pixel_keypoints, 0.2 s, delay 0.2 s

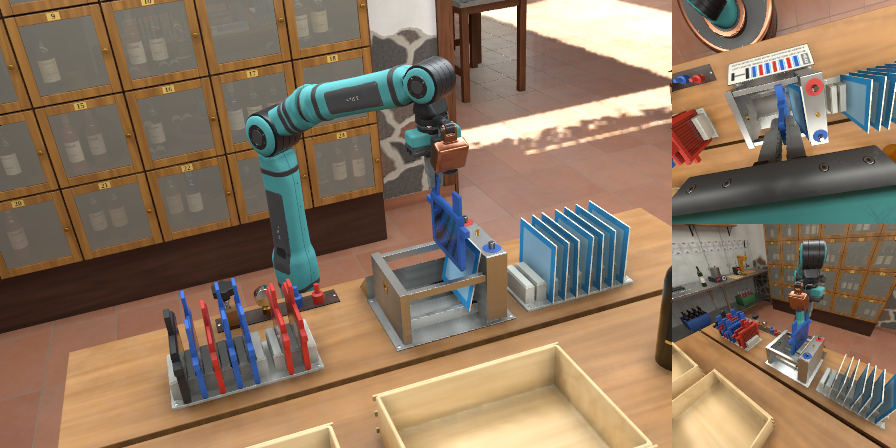R 217 -96 1485, 12 88 47, 96 -23 19, 8. Base. Camera 1829, -12 -88 -46

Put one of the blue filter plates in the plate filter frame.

R596407525595482525603479524 B500500500
